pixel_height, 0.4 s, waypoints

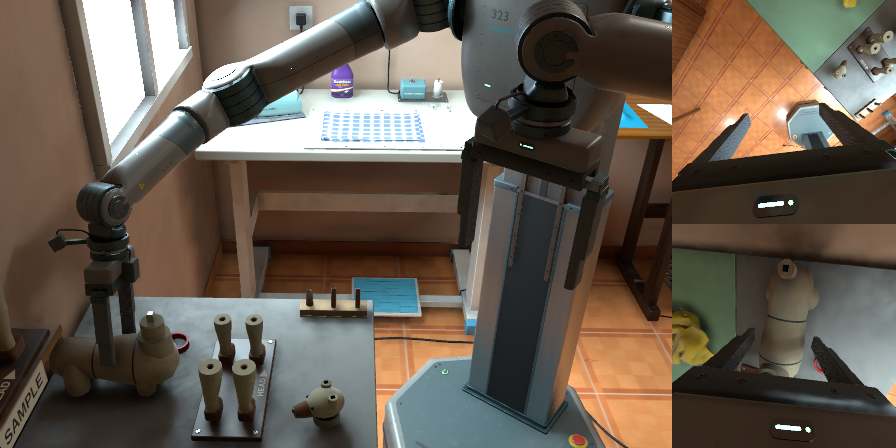R -392 829 938, 0 96 -26, 2 26 96, 106. L 217 462 679, 0 100 0, -77 0 64, 128. Base. Camera 920, 0 52 85, 100 0 0

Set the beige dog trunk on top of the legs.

R119361055500500500500 L517254458 B500500501
